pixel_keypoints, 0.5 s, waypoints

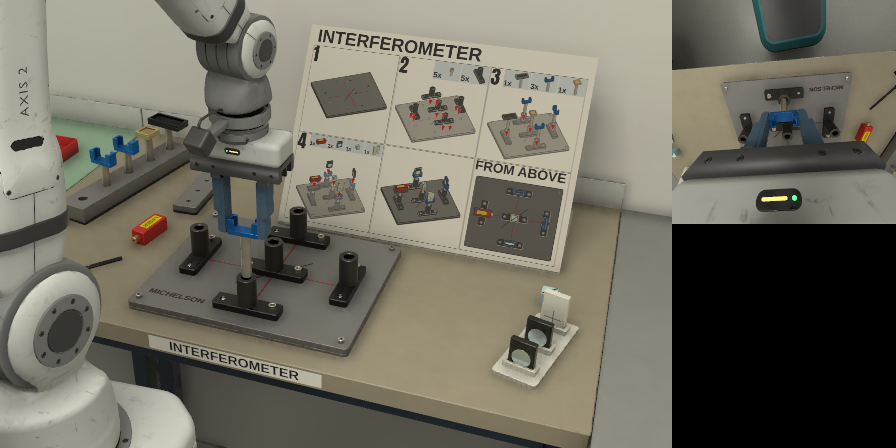R -110 0 1060, -2 86 50, -95 -17 27, 40. Base. Camera 670, 1 -87 -50

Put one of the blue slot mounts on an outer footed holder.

R404391512428529512390519510 B500500500
